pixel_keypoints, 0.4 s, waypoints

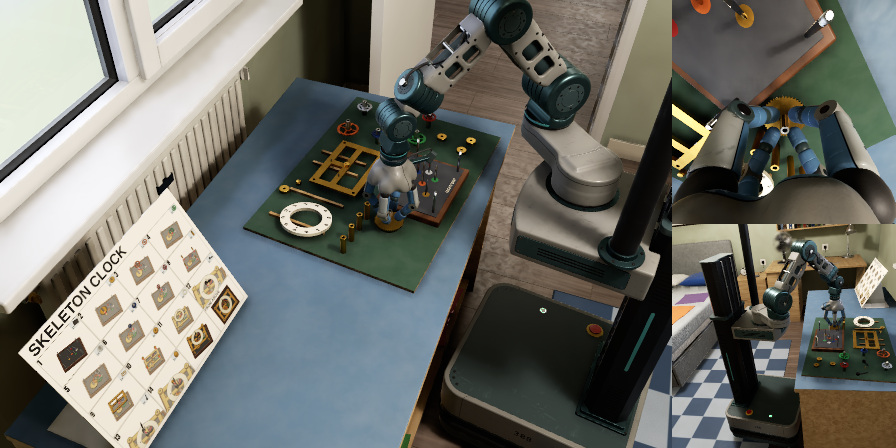R 126 -28 1593, 0 72 70, -37 65 -66, 22, tips 0 -21 158, 21 0 158, 0 20 158, -21 0 158. Base. Camera 1139, 0 -72 -70

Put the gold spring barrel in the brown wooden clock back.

R555422500554475497550486503t500507500i494500500m500494500r506500500 B500500500
